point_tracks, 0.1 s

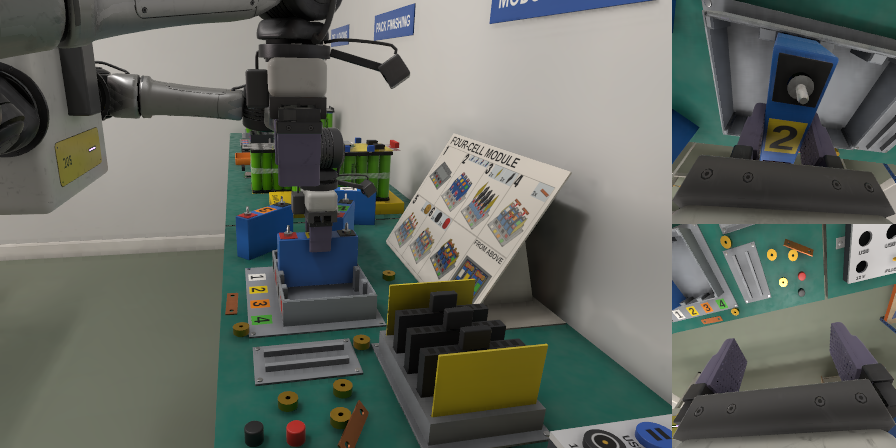R -43 -64 506, -2 95 32, 15 31 -94, 94. L -34 31 903, -2 95 32, 20 31 -93, 39. Base. Camera 1164, 2 -95 -32
0: (293.6, 39.9, 0.468)
1: (291.1, 152.2, 0.560)
2: (298.6, 173.6, 0.453)
10: (317.5, 176.9, 0.865)
11: (319.6, 245.1, 0.876)
12: (314.5, 234.2, 0.931)
base: (0.000, 0.000, 0.000)

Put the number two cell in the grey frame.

0: (294.4, 40.0, 0.469)
1: (291.8, 152.2, 0.560)
2: (299.4, 173.7, 0.453)
10: (318.1, 181.0, 0.868)
11: (319.7, 247.9, 0.883)
12: (315.4, 238.7, 0.928)
